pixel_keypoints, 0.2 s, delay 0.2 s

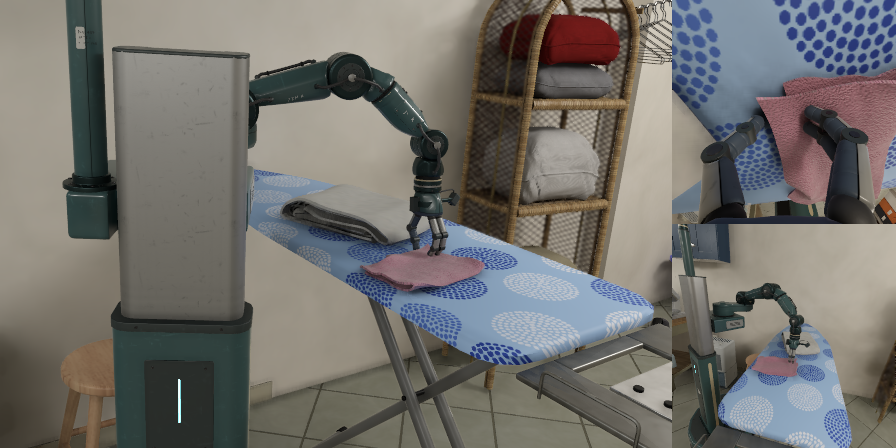R 195 52 1489, -1 98 21, 58 18 -79, 40, tips 0 -28 122, 10 27 123, -10 26 123. Camera 1385, 6 -96 -29

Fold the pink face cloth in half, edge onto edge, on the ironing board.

R591453499582532492594537505t500508500i500493500m500493500
